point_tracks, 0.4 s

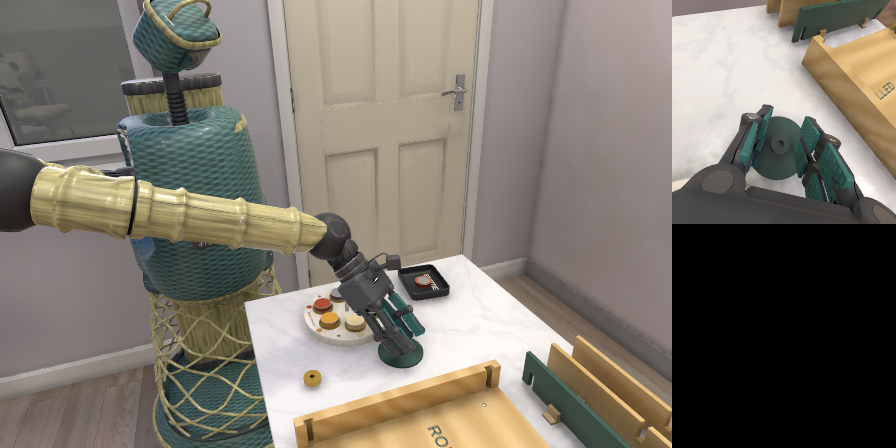R 124 206 802, 61 79 2, -49 39 -78, 40. Camera 574, -6 -90 -43
0: (363.2, 283.7, 0.799)
1: (409.0, 326.5, 0.825)
2: (396.9, 345.9, 0.779)

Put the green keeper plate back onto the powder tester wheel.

0: (363.2, 283.8, 0.799)
1: (406.4, 330.9, 0.814)
2: (399.7, 341.5, 0.789)
